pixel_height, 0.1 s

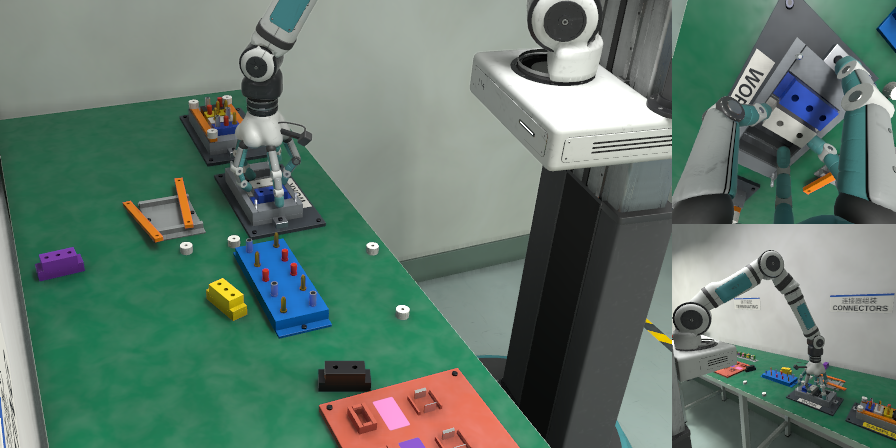R -116 827 1476, 1 100 0, -100 1 -8, 53, tips 0 -37 147, 89 -29 145, 22 31 147, -18 23 144, -90 -29 145. Base. Camera 884, 2 53 85, 100 -3 0

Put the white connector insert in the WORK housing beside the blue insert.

R263178057500500500504t500498500i500500500m502502500r499502500l499500500 B500500500
